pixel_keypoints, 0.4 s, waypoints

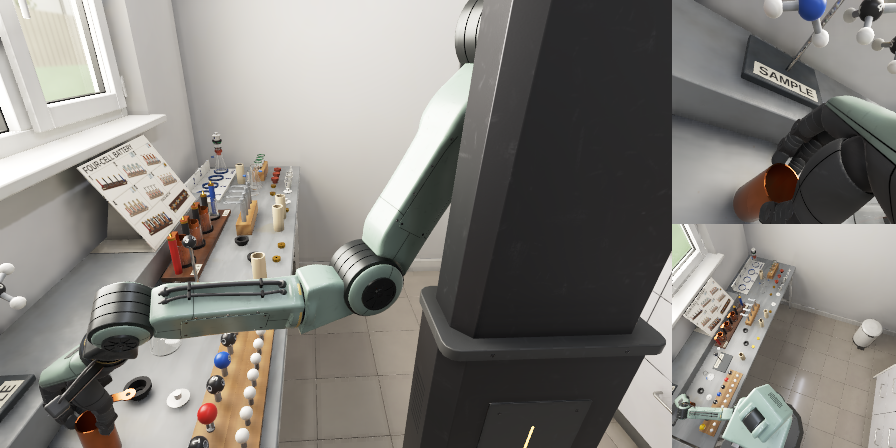R -396 314 571, -1 90 43, -95 -15 29, 40, tips 20 26 148, 31 84 150, 7 86 150, -13 51 68. Base. Camera 627, 1 -90 -44

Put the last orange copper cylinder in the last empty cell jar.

R230709496258805485253774510t501523495i499489498m500489497r500500500 B500500500
